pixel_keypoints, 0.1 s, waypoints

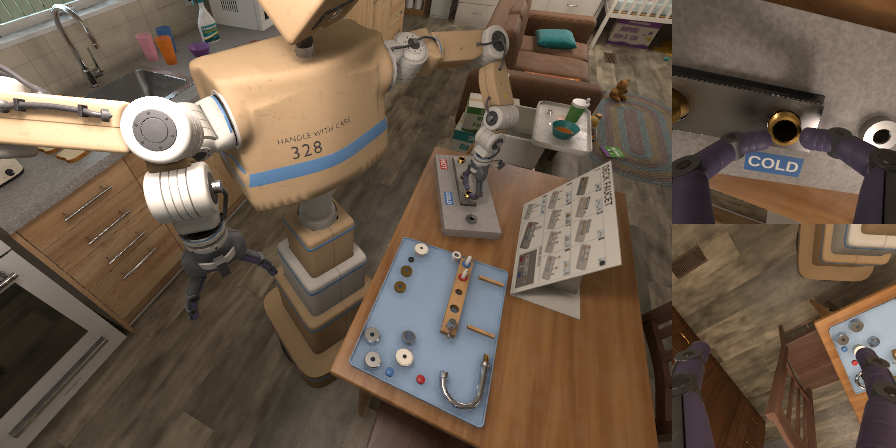R -177 116 564, 2 65 76, 82 -44 36, 126, tips 0 -74 146, 0 74 147. L 488 -114 1190, 3 66 75, 12 75 -65, 22, tips 0 21 130, 0 -18 130. Base. Camera 1663, -2 -65 -76

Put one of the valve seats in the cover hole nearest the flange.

R377537500358631500435567500t500500500i500500500 L641414500634460497627445503t500501500i500500500 B500500501
